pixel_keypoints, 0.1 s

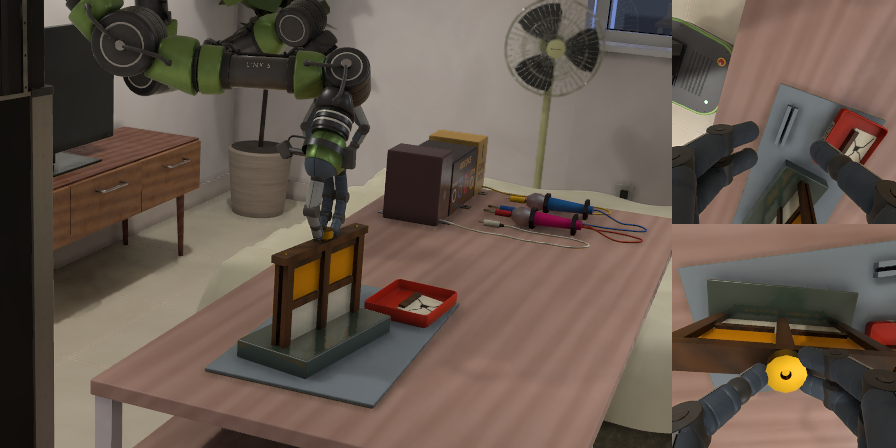R -20 6 1738, -5 95 31, 38 -27 88, 21, tips 0 -19 145, 12 19 146, -12 18 146. L -5 -135 2025, -6 96 28, 99 9 -10, 40, tips 0 29 146, 12 -28 147, -12 -28 146. Base. Camera 700, 6 -96 -28

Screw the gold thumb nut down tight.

R489391501479505507493502494t500518493i500488496m500486495 L500290500512390500482386500t500500500i500500500m500500500 B500500500
